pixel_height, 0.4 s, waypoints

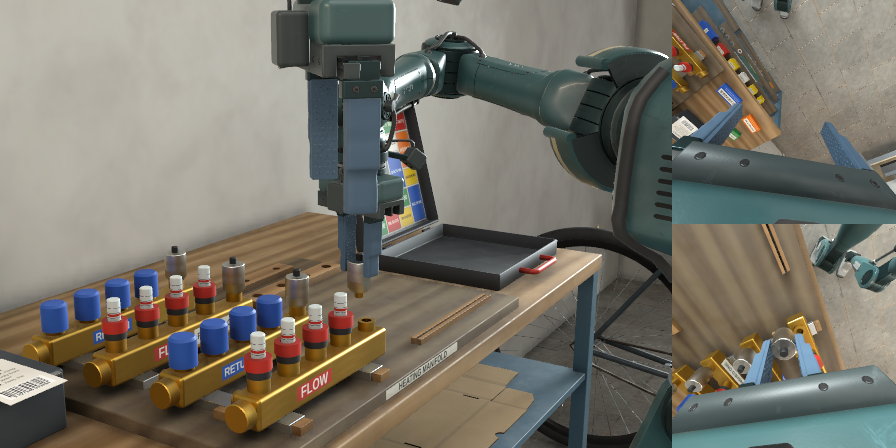R 30 333 1150, -1 100 1, 70 1 -71, 31. L 3 118 626, 0 100 0, 20 0 -98, 110. Base. Camera 480, 0 24 97, 100 0 0

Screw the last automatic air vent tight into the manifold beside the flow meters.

R367271145500476499493 L340176362 B500500500
